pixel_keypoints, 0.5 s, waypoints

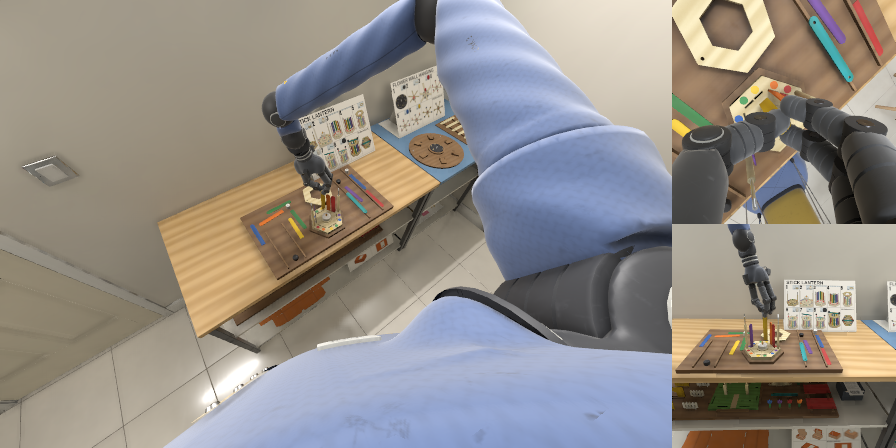R -56 -144 943, 28 48 83, 95 -2 -31, 0, tips 0 -6 176, 15 6 177, -15 7 178. Base. Head -20 55. Camera 890, 0 -57 -82

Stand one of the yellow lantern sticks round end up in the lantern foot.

R474418514483447513487447513t500508496i500494497m500491496 B500500500 E501500
